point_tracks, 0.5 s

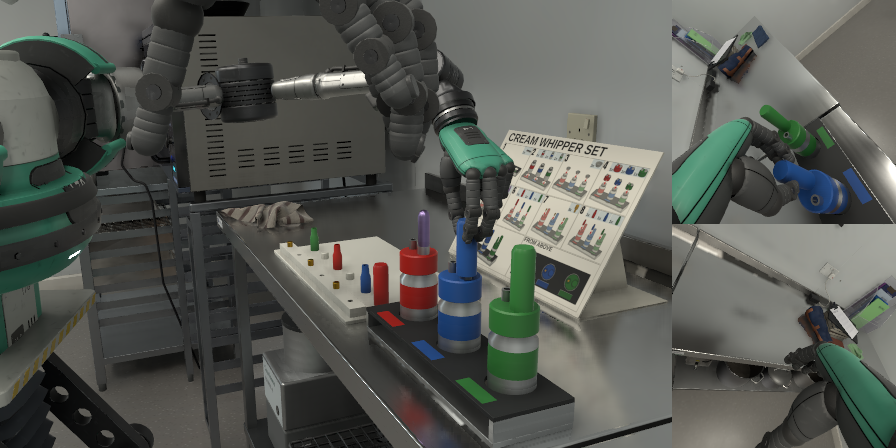R -28 -43 286, 3 97 24, 99 1 -14, 96, tips 15 -12 123, 21 106 124, 4 106 125, -13 107 122, -28 104 102. L 170 7 834, 3 97 24, -35 -22 91, 19, tips 15 -29 124, 23 -62 125, 7 -63 125, -10 -43 56, -22 -42 51. Base. Camera 426, -3 -97 -25
0: (257.3, -175.6, 0.256)
1: (148.5, 128.4, 0.294)
2: (403.5, 124.9, 0.278)
3: (0.015, -0.012, 0.123)
4: (0.021, 0.106, 0.124)
5: (0.004, 0.106, 0.125)
6: (-0.013, 0.107, 0.122)
7: (-0.028, 0.104, 0.102)
10: (467.6, 135.5, 0.805)
11: (458.2, 224.8, 0.852)
12: (474.0, 231.5, 0.817)
13: (0.015, -0.029, 0.124)
14: (0.023, -0.062, 0.125)
15: (0.007, -0.063, 0.125)
16: (-0.010, -0.043, 0.056)
17: (-0.022, -0.042, 0.051)
base: (0.000, 0.000, 0.000)

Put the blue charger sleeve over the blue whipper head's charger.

0: (259.7, -175.3, 0.256)
1: (150.2, 128.9, 0.293)
2: (405.6, 125.6, 0.277)
10: (467.9, 140.4, 0.807)
11: (468.4, 230.5, 0.846)
12: (462.7, 234.8, 0.826)
13: (0.018, -0.053, 0.115)
14: (0.021, -0.049, 0.121)
15: (0.006, -0.052, 0.121)
17: (-0.021, -0.041, 0.051)
